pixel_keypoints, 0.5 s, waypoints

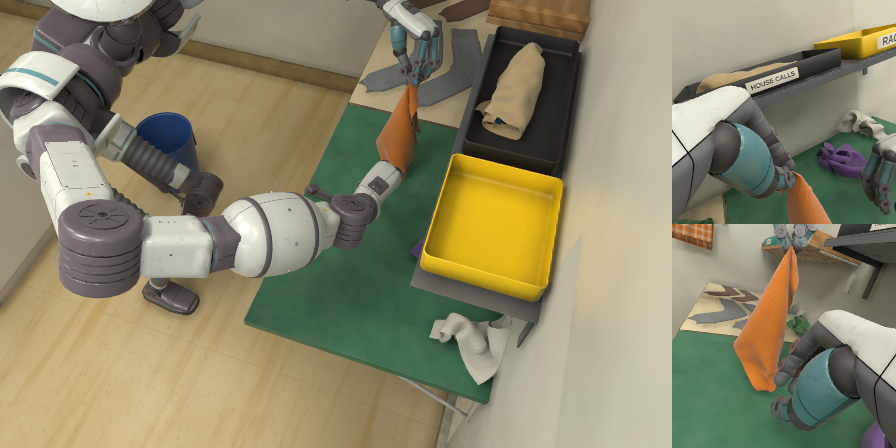R 95 -83 1299, 5 9 99, 69 -73 3, 14, tips 21 41 153, 30 75 154, 6 75 155. L 173 -322 1236, 8 88 46, -79 -23 57, 0, tips 18 -46 154, 26 -63 155, 6 -58 153. Base. Camera 1918, -1 -56 -83

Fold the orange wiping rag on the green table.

R538449475525455478540438477t500496500i500504500m500504500 L569172452565260460572263458t506469488i503520492m501506497 B500500500
